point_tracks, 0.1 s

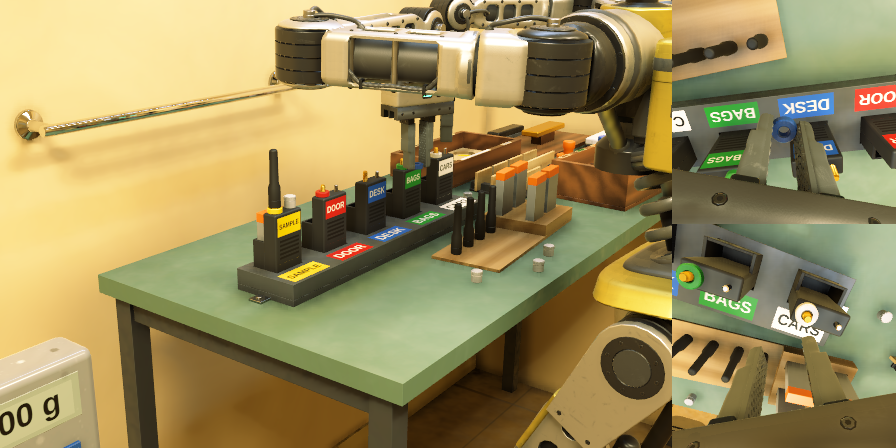R 196 -163 1505, 0 95 30, 10 -30 95, 32. L 130 -103 1361, 1 95 31, -85 17 -49, 20. Base. Camera 1276, 0 -95 -31
0: (448.0, 63.7, 1.468)
1: (445.4, 134.7, 1.480)
2: (444.7, 128.9, 1.529)
10: (417.1, 84.4, 1.325)
11: (405.7, 160.7, 1.351)
12: (425.7, 157.4, 1.371)
base: (0.000, 0.000, 0.000)

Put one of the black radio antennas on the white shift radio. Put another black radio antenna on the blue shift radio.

0: (463.4, 75.2, 1.432)
1: (462.4, 147.9, 1.444)
2: (457.6, 141.5, 1.493)
10: (385.7, 79.5, 1.328)
11: (379.0, 154.6, 1.360)
12: (390.0, 153.4, 1.368)
